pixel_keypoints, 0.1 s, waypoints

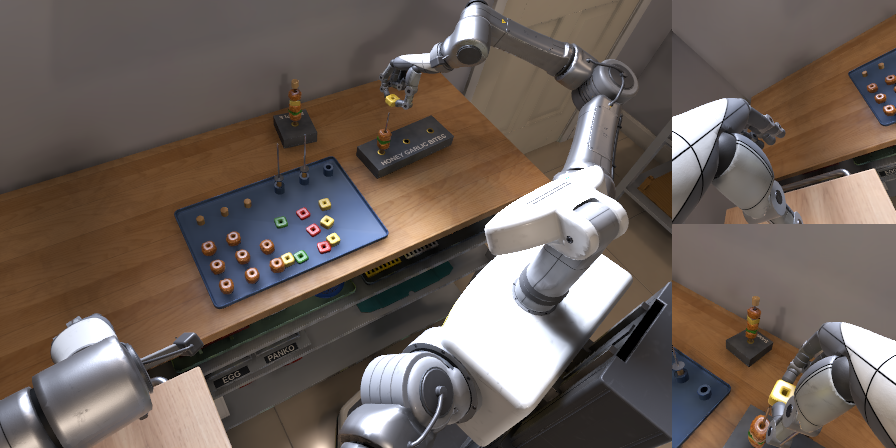R 135 -296 1182, -32 72 61, -64 -64 42, 11, tips 17 31 122, 18 70 123, 7 48 72, -11 45 64. L -280 190 637, -6 59 80, 69 61 -39, 104, tips 9 10 133, 25 -112 135, 6 -113 135, -11 -113 131. Camera 967, 6 -59 -80

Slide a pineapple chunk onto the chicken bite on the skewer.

R575246502558318504552312500t500505499i501495498m500500500r500500500 L253660500309770500261667500
